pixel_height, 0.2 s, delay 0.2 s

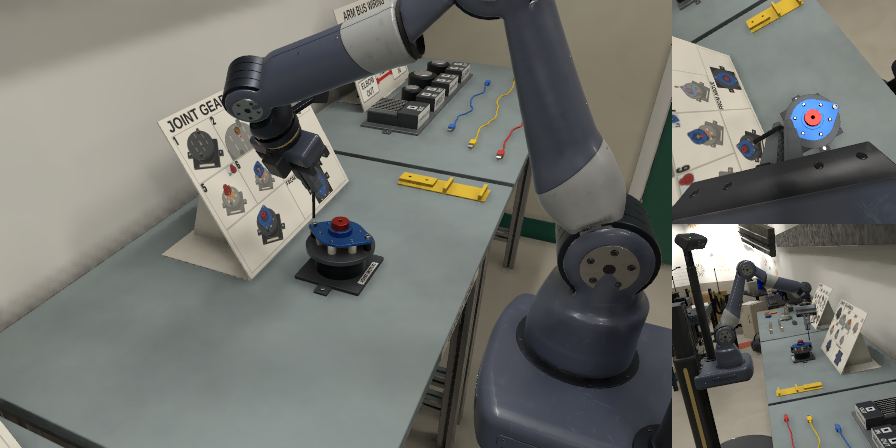R -39 421 848, 33 84 44, 79 0 -61, 5. Base. Camera 584, 0 51 86, 100 0 0

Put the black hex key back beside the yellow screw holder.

R334169173490511510495
